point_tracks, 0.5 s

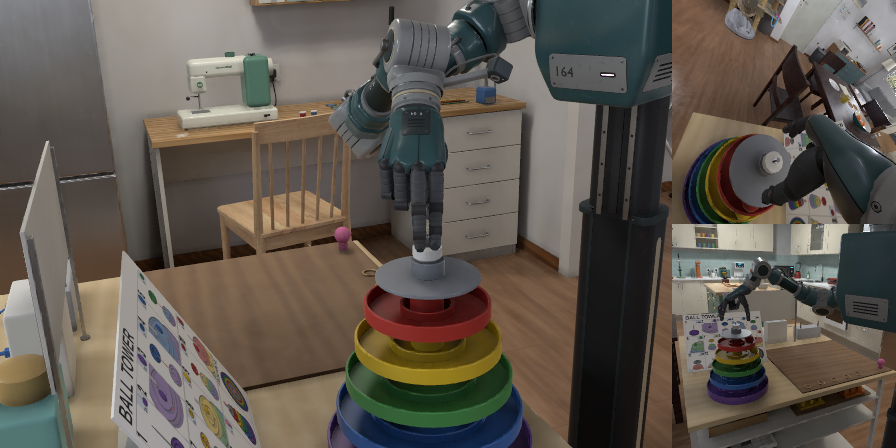R 112 -1 879, 6 94 32, -14 33 -93, 93, tips 15 -5 124, 23 102 125, 7 103 125, -10 40 66, -21 39 59. Base. Camera 616, -5 -94 -33
0: (426.2, 124.1, 0.841)
1: (428.9, 208.0, 0.932)
2: (426.5, 238.6, 0.827)
3: (0.015, -0.005, 0.124)
4: (0.023, 0.102, 0.125)
5: (0.007, 0.103, 0.125)
6: (-0.010, 0.040, 0.066)
7: (-0.021, 0.039, 0.059)
base: (0.000, 0.000, 0.000)

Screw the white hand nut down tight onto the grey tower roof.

0: (425.3, 132.0, 0.843)
1: (427.6, 220.5, 0.914)
2: (426.1, 239.6, 0.849)
3: (0.015, 0.016, 0.124)
4: (0.023, 0.078, 0.125)
5: (0.007, 0.079, 0.125)
